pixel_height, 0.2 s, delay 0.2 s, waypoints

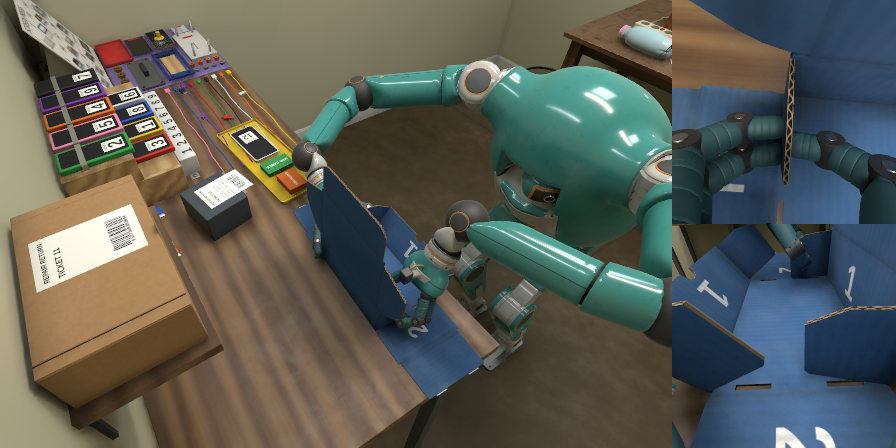R 31 714 592, 48 33 -81, -86 0 -51, 126, tips 0 -93 133, 12 93 135, -12 91 136. L 98 714 397, -48 83 -29, -54 -2 84, 0, tips 0 9 127, 12 -6 129, -12 -6 131. Base. Camera 739, -1 75 66, 100 2 0

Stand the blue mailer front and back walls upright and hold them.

R352237031505500502500t500509505i500494503m500490505 L392319012500500498501t500485490i500514493m500514491 B500500500
